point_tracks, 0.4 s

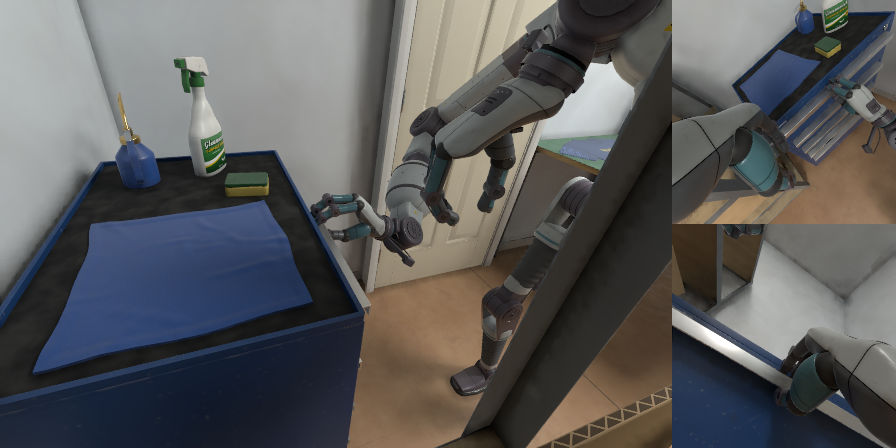R -38 8 714, -94 28 -22, -11 -81 -57, 16, tips 22 42 152, 30 77 154, 5 78 154. L 189 -29 461, 16 82 55, 98 -19 0, 35, tips 21 -30 153, 30 -85 155, 6 -85 154. Base. Camera 507, 5 -85 -53
0: (367.1, 211.9, 0.740)
1: (319.2, 232.8, 0.725)
2: (317.0, 219.9, 0.704)
3: (0.022, 0.042, 0.152)
4: (0.030, 0.077, 0.154)
5: (0.005, 0.078, 0.154)
10: (472.2, 120.6, 0.395)
11: (483.8, 199.7, 0.462)
12: (446.8, 206.7, 0.461)
13: (0.021, -0.030, 0.153)
14: (0.030, -0.085, 0.155)
15: (0.006, -0.085, 0.154)
base: (0.000, 0.000, 0.000)

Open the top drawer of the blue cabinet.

0: (390.2, 208.0, 0.757)
1: (343.8, 226.3, 0.738)
2: (342.8, 218.9, 0.726)
3: (0.025, 0.067, 0.142)
4: (0.030, 0.059, 0.147)
5: (0.006, 0.067, 0.150)
10: (473.1, 120.0, 0.395)
11: (484.5, 199.2, 0.462)
12: (447.6, 206.2, 0.462)
13: (0.021, -0.031, 0.153)
15: (0.007, -0.086, 0.154)
